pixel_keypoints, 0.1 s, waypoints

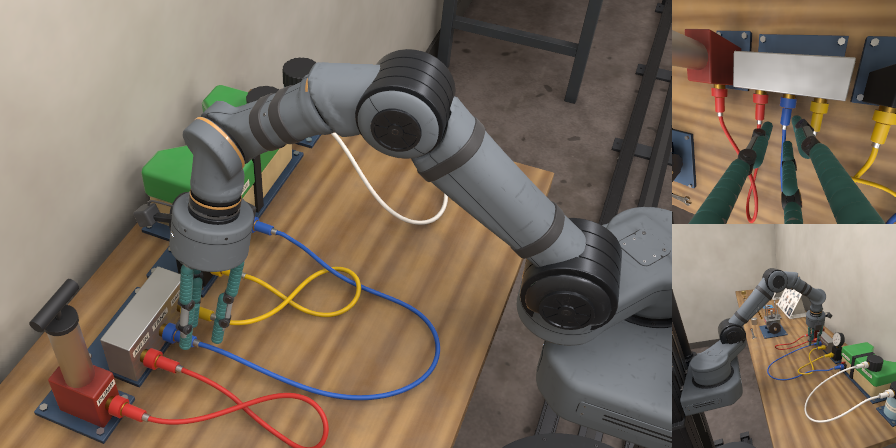R -187 144 1153, -18 82 55, -44 -57 70, 36. Base. Camera 989, 1 -70 -71

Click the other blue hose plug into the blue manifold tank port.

R433558442413674459398622453 B500500500
